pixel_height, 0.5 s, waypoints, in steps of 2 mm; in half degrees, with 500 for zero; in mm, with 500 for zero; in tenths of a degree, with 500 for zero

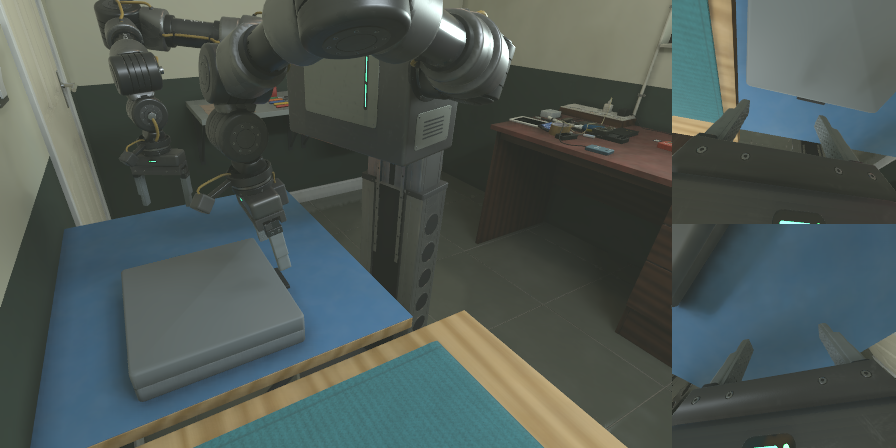R -404 411 852, 0 100 0, -100 0 4, 92. L -110 368 575, 16 98 8, -46 0 89, 92. Base. Camera 1329, 0 49 87, 100 0 0

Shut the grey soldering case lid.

done
